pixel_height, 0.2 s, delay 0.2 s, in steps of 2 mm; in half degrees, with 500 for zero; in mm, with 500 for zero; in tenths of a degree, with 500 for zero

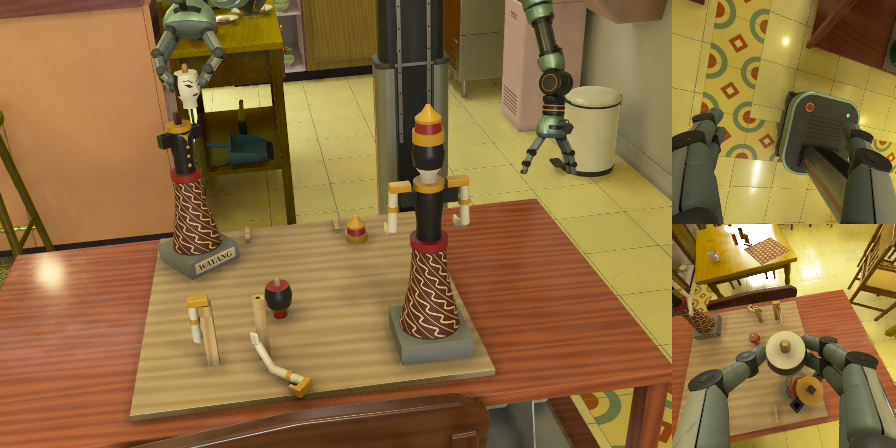R -272 370 1261, -1 69 -72, -100 0 2, 36, tips 0 -26 145, 12 26 146, -12 28 146. L 534 892 1965, -10 95 -30, -94 -19 -28, 126, tips 0 75 145, 12 -74 147, -12 -74 147. Base. Camera 1571, -3 46 89, 100 6 0

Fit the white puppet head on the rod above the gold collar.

R184078600500500500485t500530487i500473490m500472490 L547168339500500500500 B500500500
